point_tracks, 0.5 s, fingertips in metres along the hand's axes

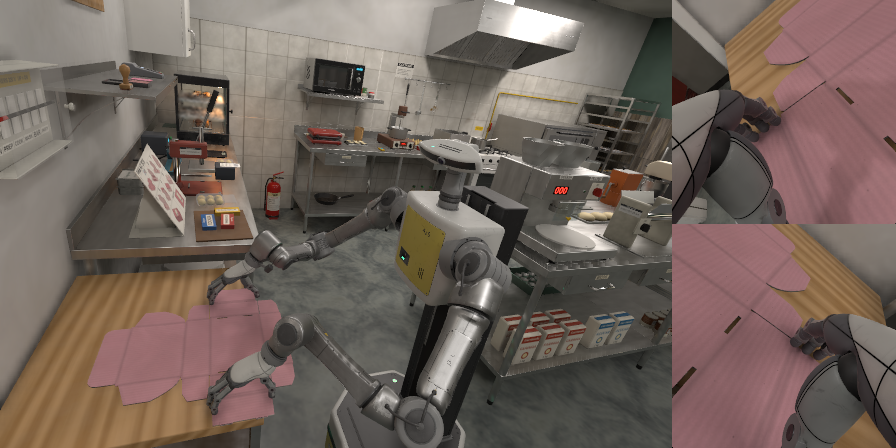R -351 264 1227, -10 91 41, -95 4 -32, 104, tips 7 -24 126, 24 128 125, 5 129 124, -11 129 121. L -228 432 882, -11 91 40, 95 -3 32, 104, tips 8 15 129, 26 -124 128, 7 -126 128, -11 -121 127. Base. Camera 785, 13 -91 -40
0: (233.5, 269.5, 1.178)
1: (252.3, 297.0, 1.247)
2: (215.4, 300.9, 1.207)
3 thumb: (0.007, -0.024, 0.126)
4 index: (0.024, 0.128, 0.125)
5 middle: (0.005, 0.129, 0.124)
6 ring: (-0.011, 0.129, 0.121)
10: (244.0, 359.7, 0.833)
11: (268.6, 391.4, 0.901)
12: (217.6, 400.5, 0.862)
13 thumb: (0.008, 0.015, 0.129)
14 index: (0.026, -0.124, 0.128)
15 middle: (0.007, -0.126, 0.128)
16 ring: (-0.011, -0.121, 0.127)
base: (0.000, 0.000, 0.000)

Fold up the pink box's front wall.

0: (232.6, 263.8, 1.172)
1: (252.5, 291.2, 1.242)
2: (215.5, 295.8, 1.204)
3 thumb: (0.007, -0.027, 0.126)
4 index: (0.025, 0.129, 0.124)
5 middle: (0.007, 0.128, 0.125)
10: (243.6, 357.8, 0.820)
11: (270.2, 389.0, 0.889)
12: (218.6, 399.6, 0.850)
13 thumb: (0.007, 0.027, 0.125)
14 index: (0.025, -0.128, 0.125)
15 middle: (0.006, -0.129, 0.125)
16 ring: (-0.011, -0.127, 0.122)
